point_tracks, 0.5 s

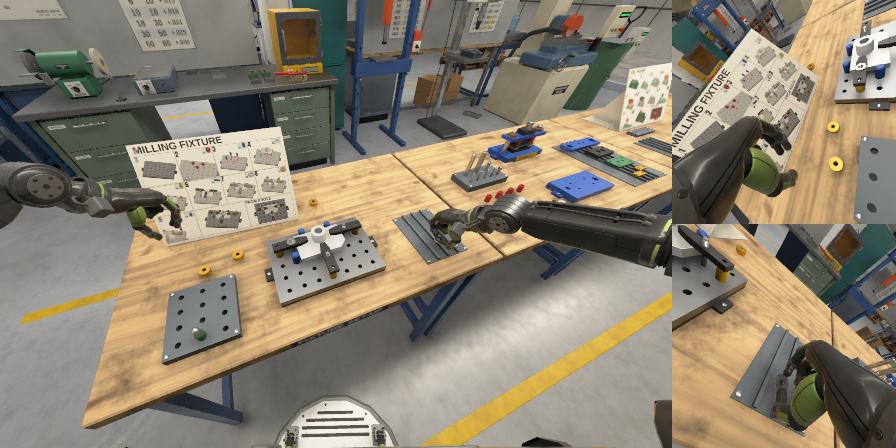R 304 47 683, 0 69 72, -36 -67 64, 10, tips 17 29 107, 18 63 108, 6 44 67, -10 40 60, -21 41 54. L -410 11 557, 0 70 72, -40 66 -64, 29, tips 15 -25 124, 23 -69 125, 6 -69 126, -10 -40 66, -21 -39 60. Base. Head -1 46. Camera 572, 0 -69 -72
0: (452.7, 209.3, 0.596)
1: (441.2, 242.7, 0.673)
2: (434.7, 235.5, 0.692)
3: (0.017, 0.029, 0.107)
4: (0.018, 0.063, 0.108)
5: (0.006, 0.044, 0.067)
6: (-0.010, 0.040, 0.060)
7: (-0.021, 0.041, 0.054)
10: (133.5, 187.5, 0.470)
11: (155.7, 234.8, 0.541)
12: (173.4, 221.1, 0.572)
13: (0.015, -0.025, 0.124)
14: (0.023, -0.069, 0.125)
15: (0.006, -0.069, 0.126)
16: (-0.010, -0.040, 0.066)
17: (-0.021, -0.039, 0.060)
base: (0.000, 0.000, 0.000)
head: (-0.018, 0.804)

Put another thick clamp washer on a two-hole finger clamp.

0: (409.3, 195.4, 0.582)
1: (401.8, 230.1, 0.663)
2: (398.1, 225.4, 0.675)
3: (0.017, 0.031, 0.105)
4: (0.018, 0.058, 0.106)
5: (0.006, 0.045, 0.064)
6: (-0.011, 0.042, 0.058)
7: (-0.021, 0.041, 0.052)
10: (133.4, 187.6, 0.471)
11: (155.6, 234.8, 0.542)
12: (173.3, 221.1, 0.573)
15: (0.006, -0.069, 0.125)
